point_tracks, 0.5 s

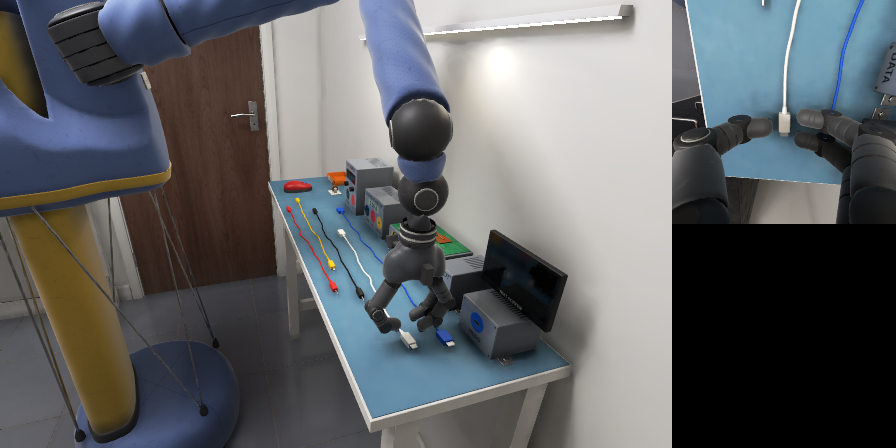R 131 189 689, -2 91 42, 95 -12 29, 26, tips 0 -25 159, 15 24 160, -15 24 160. Base. Camera 491, 0 -91 -42
0: (412.2, 269.5, 0.638)
1: (394.2, 327.3, 0.682)
2: (416.4, 322.3, 0.696)
3: (0.000, -0.025, 0.159)
4: (0.015, 0.024, 0.160)
5: (-0.015, 0.024, 0.160)
base: (0.000, 0.000, 0.000)

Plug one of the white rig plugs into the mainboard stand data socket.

0: (410.7, 284.2, 0.650)
1: (393.6, 340.2, 0.694)
2: (415.4, 334.8, 0.707)
3: (0.000, -0.025, 0.158)
